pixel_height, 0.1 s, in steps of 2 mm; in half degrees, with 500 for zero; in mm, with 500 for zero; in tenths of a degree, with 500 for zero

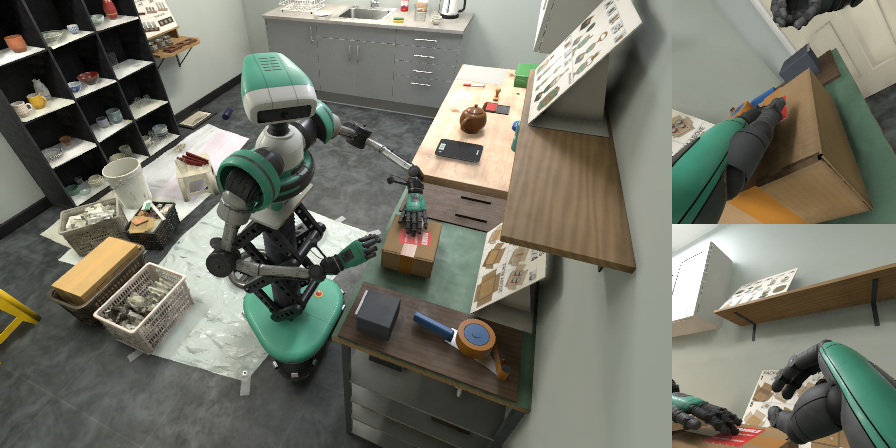R 94 914 912, 77 27 59, 48 -84 -25, 14, tips 15 32 124, 24 61 125, 6 61 126, -10 40 66, -22 39 60. L 253 1031 1100, -4 93 -36, 13 36 92, 22, tips 56 -104 74, 26 -138 103, 3 -143 111, -17 -144 97, -40 -123 85. Base. Camera 1930, -3 67 74, 100 4 0

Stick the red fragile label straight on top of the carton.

R373241508500501500499t500499501i500499500m500500499r500500500l500500500 L405229444497501500502t499499500i501494494m503501502r500500500 B500500500
